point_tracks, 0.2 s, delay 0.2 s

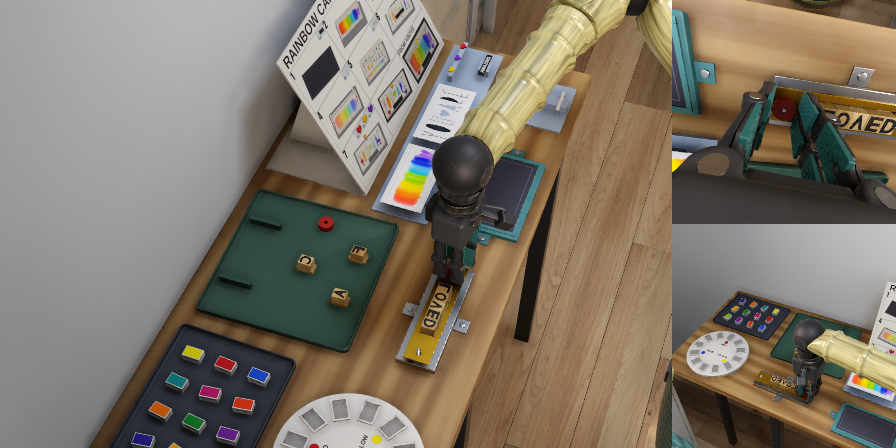R 190 61 1794, 3 63 77, -50 68 -54, 28. Camera 1472, -3 -64 -77
0: (457.4, 213.2, 1.701)
1: (460.2, 250.8, 1.807)
2: (446.7, 271.8, 1.781)

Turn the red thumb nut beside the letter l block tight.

0: (457.5, 212.9, 1.701)
1: (452.6, 253.0, 1.804)
2: (454.3, 269.0, 1.783)
